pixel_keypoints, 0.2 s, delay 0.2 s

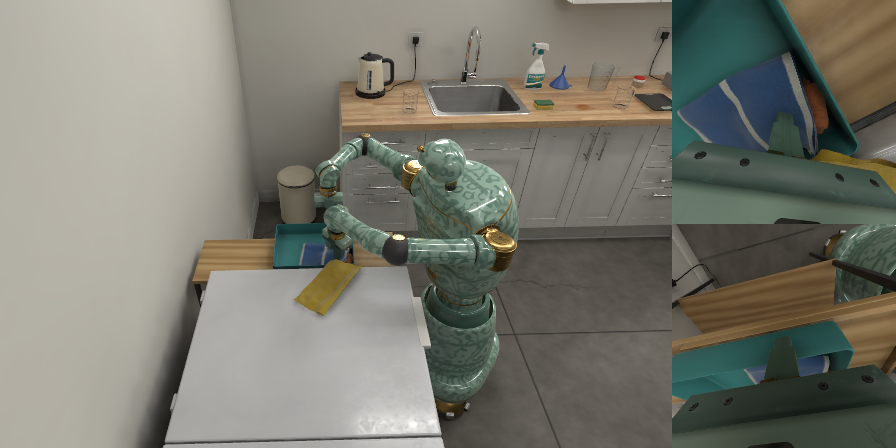R -26 -7 1910, 3 92 39, 100 -3 1, 0. L 4 120 1793, 1 70 71, 69 52 -51, 0. Base. Camera 1238, -1 -79 -61

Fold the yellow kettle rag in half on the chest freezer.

R492454500490496500495496500 L500512502502547502498543502 B500500500
